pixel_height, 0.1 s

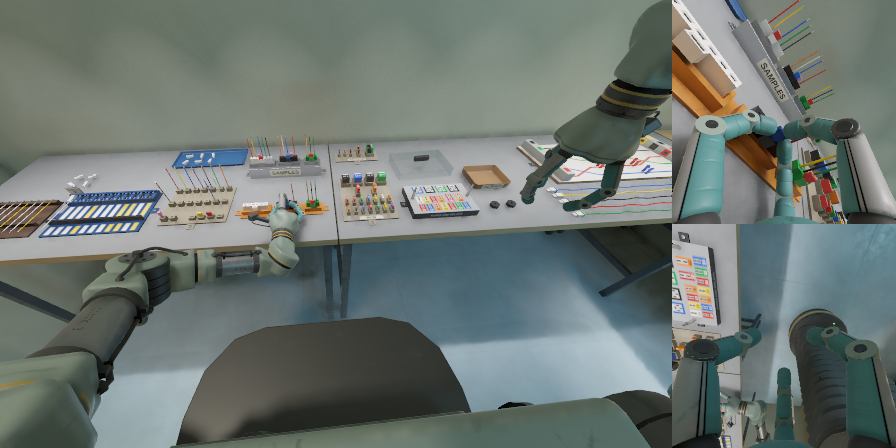R 390 281 328, 0 100 0, -28 0 -96, 58, tips 0 -37 146, 32 19 147, -32 18 147. L -166 517 568, -9 4 100, -1 -100 4, 13, tips 0 8 132, 16 -8 132, -16 -8 132. Base. Camera 570, 0 74 67, 100 0 0

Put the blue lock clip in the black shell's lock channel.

R546193288t500500500i500500500m500499499 L285200053500500500510t500508500i505496500m495497500 B500500500
